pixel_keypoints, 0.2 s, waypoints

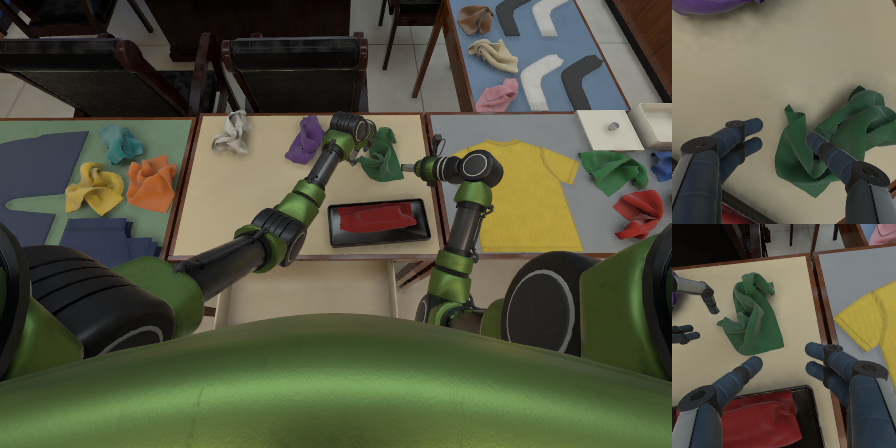R 250 -172 820, 0 -24 97, 100 0 0, 46, tips 0 -32 146, 12 31 147, -12 31 146. L 79 -241 937, -1 25 97, 73 -66 18, 46, tips 0 32 146, 12 -31 147, -12 -31 147. Base. Head 0 69. Camera 1638, 0 -36 -93

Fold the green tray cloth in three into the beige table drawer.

R595416500570414500592414499t500500500i500500499m500500500 L527368566531391558518411549t500500500i500500500m500500500 B500500500 E502500
